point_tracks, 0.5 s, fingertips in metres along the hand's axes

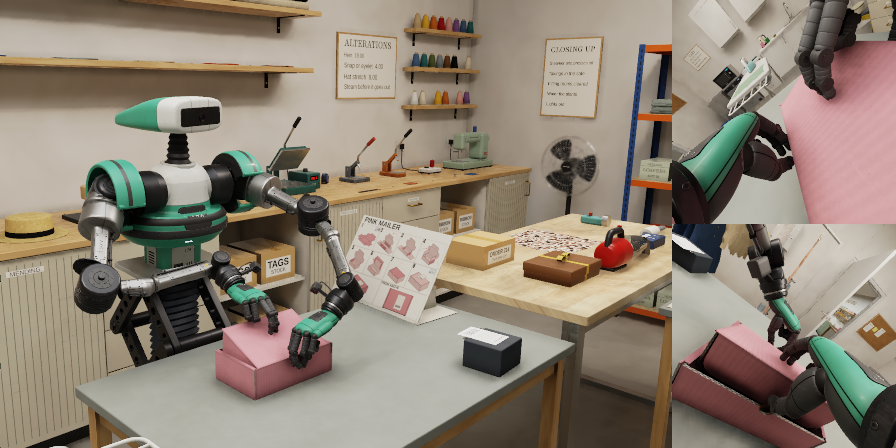R -185 272 1678, 26 96 -9, 65 -24 -72, 58, tips 15 13 124, 23 85 125, 6 86 126, -10 40 66, -22 39 59. L -86 336 1592, -20 98 4, 69 11 71, 6, tips 15 -36 124, 24 -57 126, 6 -57 126, -10 -40 66, -22 -39 59. Base. Camera 726, 1 -98 -21
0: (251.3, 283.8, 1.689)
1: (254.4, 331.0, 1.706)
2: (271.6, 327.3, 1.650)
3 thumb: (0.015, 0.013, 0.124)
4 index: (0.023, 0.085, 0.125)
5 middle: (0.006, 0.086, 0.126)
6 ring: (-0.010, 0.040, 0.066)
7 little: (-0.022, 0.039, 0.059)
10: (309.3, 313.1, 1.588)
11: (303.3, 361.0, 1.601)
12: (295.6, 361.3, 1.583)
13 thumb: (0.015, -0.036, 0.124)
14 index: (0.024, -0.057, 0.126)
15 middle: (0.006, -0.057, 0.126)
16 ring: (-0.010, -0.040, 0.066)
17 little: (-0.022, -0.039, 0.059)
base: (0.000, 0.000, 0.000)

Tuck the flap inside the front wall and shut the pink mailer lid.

0: (246.0, 287.1, 1.704)
1: (248.3, 333.2, 1.724)
2: (264.3, 331.3, 1.671)
3 thumb: (0.016, 0.013, 0.124)
4 index: (0.023, 0.081, 0.125)
5 middle: (0.006, 0.080, 0.125)
7 little: (-0.021, 0.039, 0.059)
10: (309.2, 313.1, 1.588)
11: (303.2, 360.9, 1.602)
12: (295.4, 361.3, 1.584)
13 thumb: (0.015, -0.037, 0.124)
17 little: (-0.021, -0.039, 0.059)
